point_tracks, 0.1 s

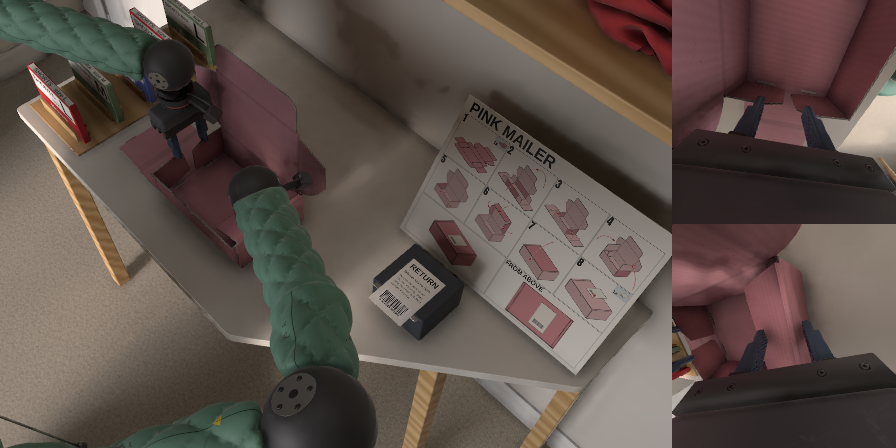R -134 -13 1358, -3 17 98, 66 74 -11, 50. L -288 -158 1438, 1 56 83, -73 57 -38, 53. Base. Camera 1185, 0 -57 -82
0: (258.6, 203.1, 1.240)
1: (250.8, 202.0, 1.362)
2: (275.4, 229.9, 1.355)
10: (177.7, 99.9, 1.339)
11: (174.1, 152.5, 1.425)
12: (203.7, 133.0, 1.452)
base: (0.000, 0.000, 0.000)

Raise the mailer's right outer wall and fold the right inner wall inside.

0: (247.7, 201.7, 1.254)
1: (250.6, 205.0, 1.378)
2: (275.2, 230.5, 1.361)
10: (178.2, 102.3, 1.346)
11: (174.1, 154.7, 1.431)
12: (203.9, 135.1, 1.459)
